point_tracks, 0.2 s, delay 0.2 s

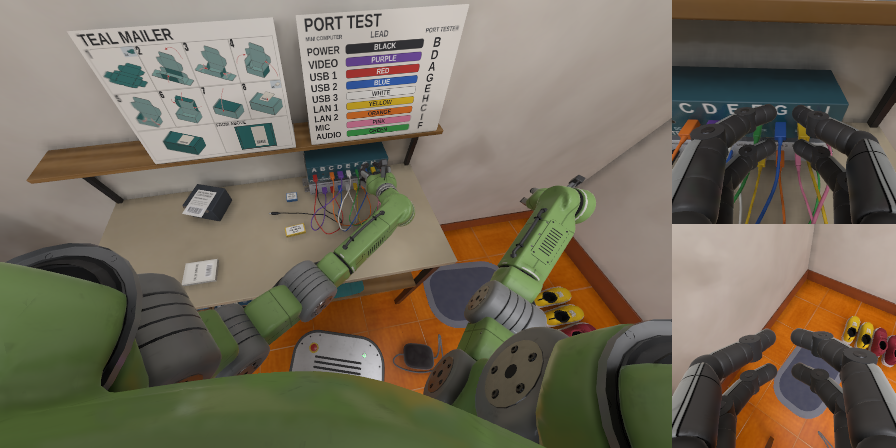R 654 -63 715, 55 -8 83, 68 63 -39, 13, tips 18 -14 147, 18 14 146, -18 15 147, -18 -15 147. L 123 -189 786, -16 -61 78, 99 -15 9, 13, tips 18 14 147, 18 -15 147, -18 -15 146, -18 17 147. Base. Camera 739, 0 -52 -85
0: (548.9, 203.5, 0.615)
1: (534.7, 200.1, 0.721)
2: (545.2, 206.2, 0.708)
3: (0.018, -0.014, 0.147)
4: (0.018, 0.014, 0.146)
5: (-0.018, 0.015, 0.147)
6: (-0.018, -0.015, 0.147)
10: (381.0, 185.6, 0.693)
11: (374.7, 168.6, 0.788)
12: (365.6, 169.8, 0.785)
13: (0.018, 0.014, 0.147)
14: (0.018, -0.015, 0.147)
15: (-0.018, -0.015, 0.146)
16: (-0.018, 0.017, 0.147)
base: (0.000, 0.000, 0.000)

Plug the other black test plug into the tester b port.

0: (548.8, 203.5, 0.615)
1: (534.6, 200.2, 0.721)
2: (545.1, 206.2, 0.708)
4: (0.018, 0.014, 0.147)
10: (373.6, 183.8, 0.657)
11: (362.8, 166.5, 0.750)
12: (353.6, 168.8, 0.745)
13: (0.018, 0.014, 0.146)
15: (-0.018, -0.015, 0.147)
16: (-0.018, 0.015, 0.147)
